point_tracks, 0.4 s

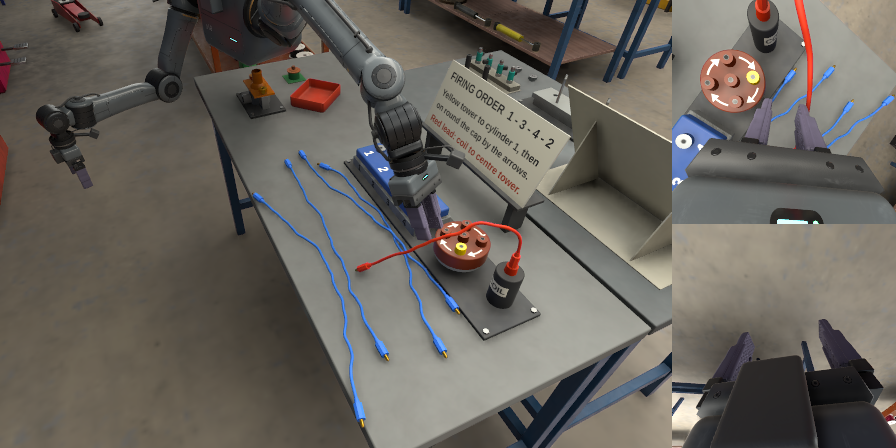R -821 -153 1445, 0 73 69, -67 -51 54, 94. L 179 8 862, 34 86 37, -63 50 -59, 34. Base. Camera 1553, 0 -73 -69
0: (64.6, 144.0, 1.363)
1: (86.8, 183.7, 1.414)
2: (73.8, 167.8, 1.476)
10: (410.8, 170.4, 0.817)
11: (420.8, 234.2, 0.846)
12: (435.1, 219.9, 0.878)
base: (0.000, 0.000, 0.000)

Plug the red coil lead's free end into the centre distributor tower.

0: (64.8, 144.1, 1.363)
1: (86.9, 183.7, 1.415)
2: (73.9, 167.8, 1.476)
10: (369.9, 188.7, 0.836)
11: (375.3, 246.8, 0.887)
12: (385.8, 230.0, 0.922)
